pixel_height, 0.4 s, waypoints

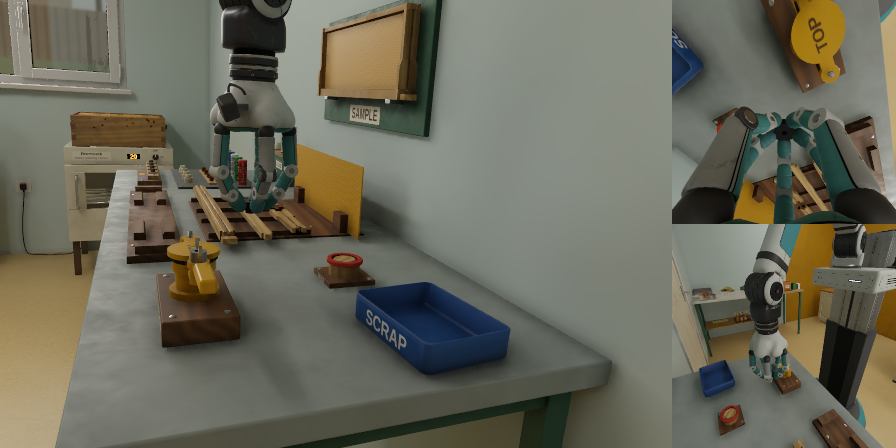R -103 134 658, 0 100 0, -49 1 87, 21, tips 0 -19 147, 17 -6 146, 11 15 147, -10 15 146, -17 -5 146. Base. Camera 257, 1 24 97, 100 -6 0

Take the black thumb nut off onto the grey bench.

R271233071500588500485t500510494i486504492m493486492r505489494l512504493
